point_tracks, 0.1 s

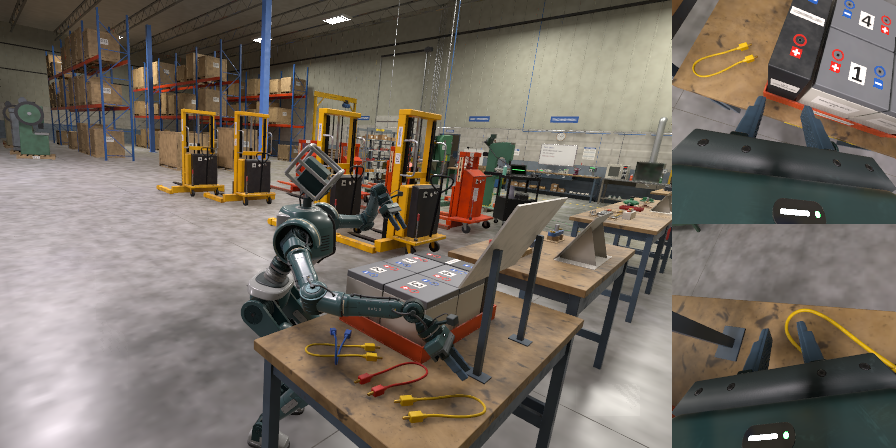R 352 405 1022, 63 76 -18, -45 16 -88, 36. L 304 14 1744, 48 84 -25, -63 13 -76, 50. Base. Camera 665, 7 -97 -22
0: (433.3, 334.7, 1.044)
1: (464.1, 365.0, 1.047)
2: (461.1, 375.4, 0.998)
10: (386.7, 204.8, 1.773)
11: (396.0, 227.1, 1.717)
12: (403.4, 225.0, 1.771)
base: (0.000, 0.000, 0.000)

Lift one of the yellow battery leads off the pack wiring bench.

0: (437.6, 341.5, 1.045)
1: (468.5, 372.5, 1.045)
2: (465.0, 383.0, 0.997)
10: (386.8, 204.8, 1.773)
11: (396.1, 227.2, 1.717)
12: (403.5, 225.0, 1.771)
